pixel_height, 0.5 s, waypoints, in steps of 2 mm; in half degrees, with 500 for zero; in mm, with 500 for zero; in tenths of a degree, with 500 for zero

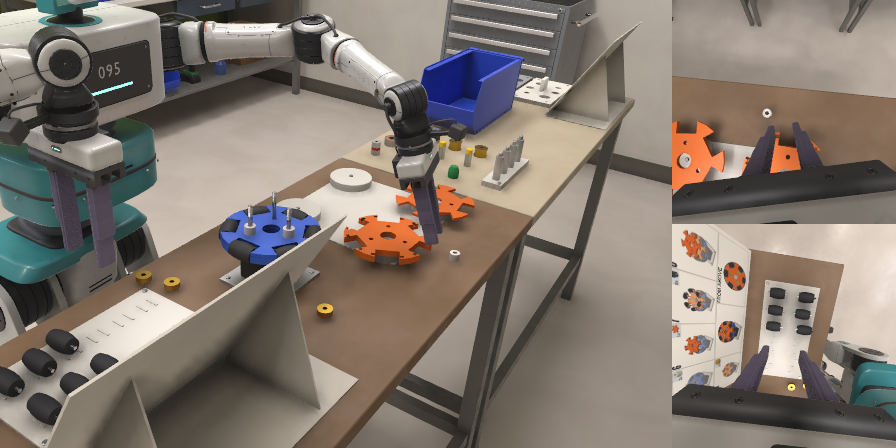R -307 468 749, 0 100 0, -84 0 55, 55. L 218 592 1064, 30 95 -10, -32 0 -95, 32. Base. Camera 1520, 3 48 88, 100 -6 0

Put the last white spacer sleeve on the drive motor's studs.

R088247527500500500500 L456239452497500492500 B500500500
